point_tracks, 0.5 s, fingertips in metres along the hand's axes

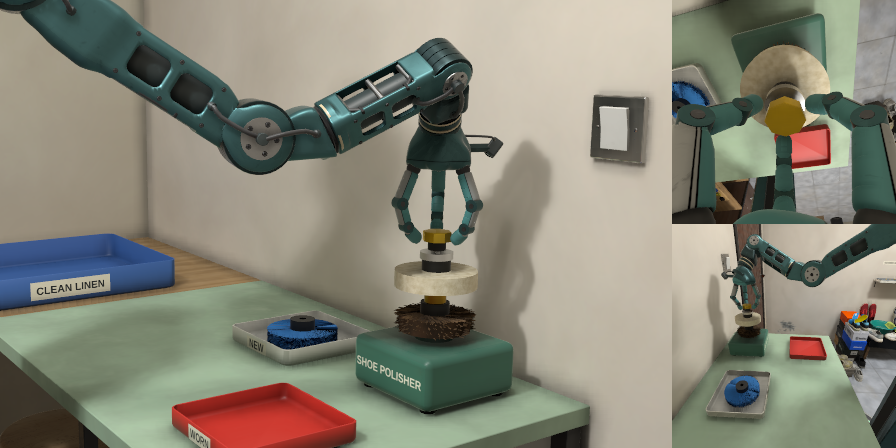R 144 11 1362, -2 98 17, -12 17 -98, 49, tips 0 -33 152, 29 16 152, -28 16 152. Base. Camera 479, 1 -99 -17
0: (438.1, 147.4, 1.342)
1: (435.7, 226.8, 1.396)
2: (434.8, 235.3, 1.329)
3 thumb: (0.000, -0.033, 0.152)
4 index: (0.029, 0.016, 0.152)
5 middle: (-0.028, 0.016, 0.152)
base: (0.000, 0.000, 0.000)

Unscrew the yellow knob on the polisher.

0: (437.6, 147.4, 1.343)
1: (450.8, 228.9, 1.382)
2: (418.4, 233.0, 1.344)
3 thumb: (0.000, -0.029, 0.152)
4 index: (0.025, 0.015, 0.152)
5 middle: (-0.024, 0.013, 0.153)
base: (0.000, 0.000, -0.001)
